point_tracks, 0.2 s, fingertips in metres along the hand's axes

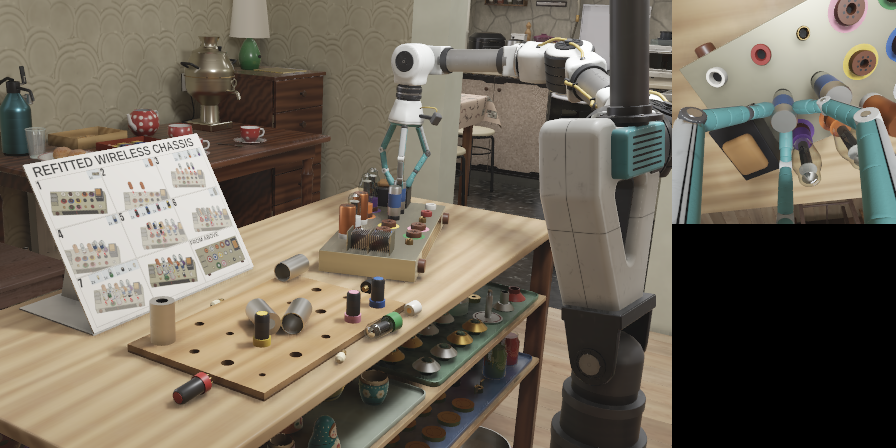R 153 -95 1890, -7 96 28, -94 3 -35, 24, tips 0 -19 198, 17 7 199, -15 11 198. Base. Camera 548, 3 -96 -28
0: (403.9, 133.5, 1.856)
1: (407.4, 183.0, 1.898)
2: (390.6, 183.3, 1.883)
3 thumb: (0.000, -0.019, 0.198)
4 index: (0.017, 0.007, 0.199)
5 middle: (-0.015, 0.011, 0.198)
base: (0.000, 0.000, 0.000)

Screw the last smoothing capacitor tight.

0: (404.0, 133.1, 1.856)
1: (407.2, 182.5, 1.899)
2: (390.2, 182.9, 1.882)
4 index: (0.019, 0.007, 0.199)
5 middle: (-0.015, 0.013, 0.198)
